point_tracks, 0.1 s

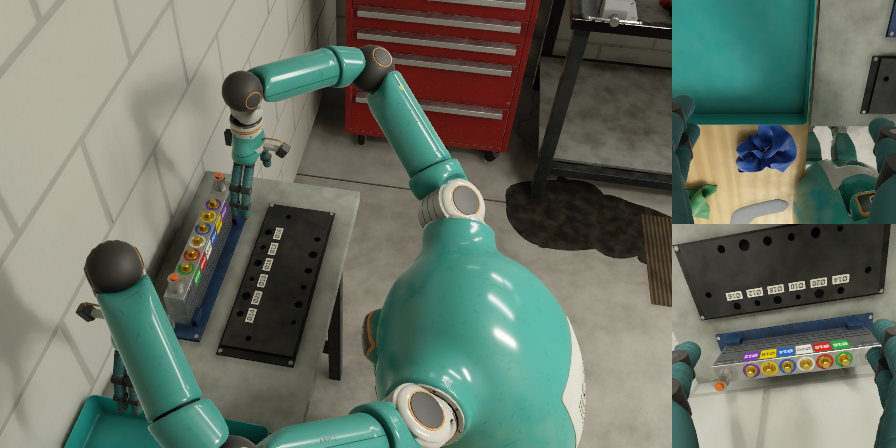R -164 -77 1457, 0 67 74, -29 71 -64, 126, tips 0 -74 146, 12 73 147, -12 73 147. L -286 213 1116, 1 67 74, 24 -72 65, 126, tips 0 75 145, 12 -74 147, -12 -74 147. Base. Camera 1305, -1 -67 -74
0: (247.4, 139.2, 1.368)
1: (265.9, 160.3, 1.504)
2: (239.3, 209.9, 1.411)
3: (0.000, -0.074, 0.146)
4: (0.012, 0.073, 0.147)
5: (-0.012, 0.073, 0.147)
10: (132.1, 317.0, 1.027)
11: (167.4, 323.1, 1.164)
12: (128.3, 403.8, 1.069)
13: (0.000, 0.075, 0.145)
14: (0.012, -0.074, 0.147)
15: (-0.012, -0.074, 0.147)
base: (0.000, 0.000, 0.000)

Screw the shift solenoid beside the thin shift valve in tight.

0: (247.2, 140.5, 1.368)
1: (262.6, 160.6, 1.506)
2: (243.4, 211.8, 1.411)
3: (0.000, -0.075, 0.145)
10: (132.0, 316.8, 1.027)
11: (167.4, 322.9, 1.164)
12: (128.3, 403.6, 1.069)
